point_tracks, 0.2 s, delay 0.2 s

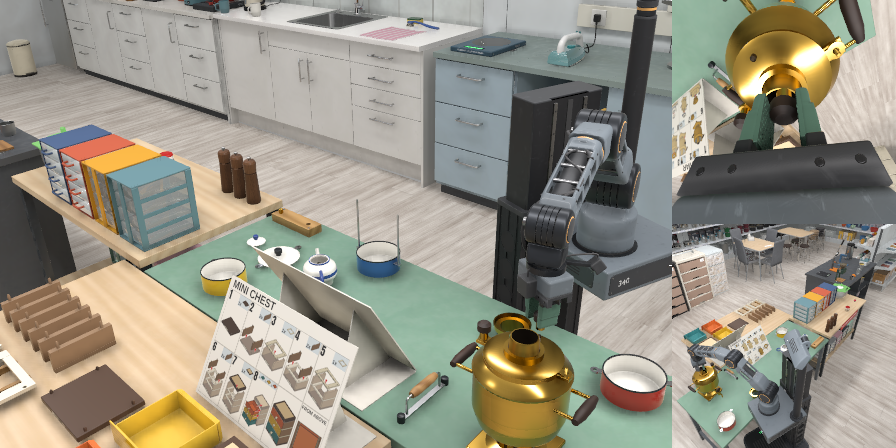R 384 170 1284, 6 89 45, 34 41 -85, 26. Base. Camera 1816, -6 -89 -45
0: (545.5, 258.6, 1.229)
1: (533.1, 307.7, 1.303)
2: (547.8, 320.6, 1.264)
base: (0.000, 0.000, 0.000)

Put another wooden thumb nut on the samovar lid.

0: (561.6, 269.9, 1.207)
1: (550.8, 323.6, 1.268)
2: (559.9, 328.4, 1.254)
